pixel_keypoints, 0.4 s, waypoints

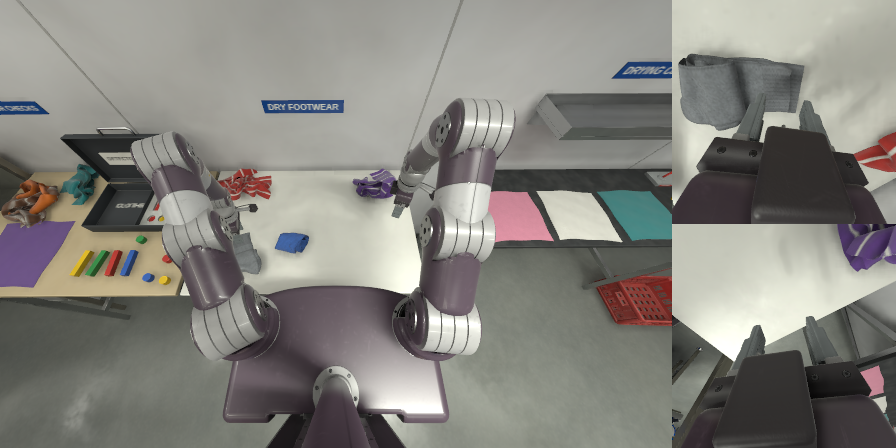R 227 -62 816, 0 49 87, 35 -82 46, 60. L -382 41 881, -7 54 84, -23 -83 51, 50. Base. Head 0 60. Camera 1690, 0 -50 -87

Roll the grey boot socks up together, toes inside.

R570442501 L394491500400502502402528503 B500500500
